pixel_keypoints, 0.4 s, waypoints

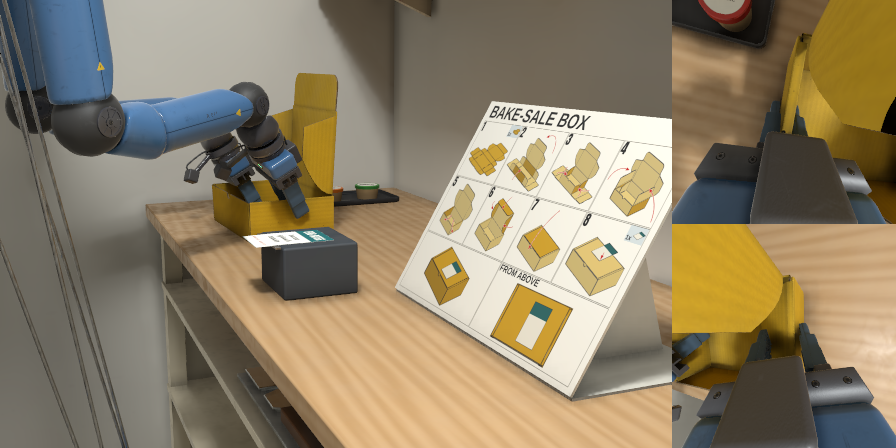R -78 -37 1549, 32 73 61, 51 41 -76, 42. L -167 -37 1764, 44 82 37, 40 19 -90, 13. Base. Camera 1196, -1 -98 -20

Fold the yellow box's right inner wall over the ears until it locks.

R426412521453490501463496504 L391405499422478502418475498 B500500500
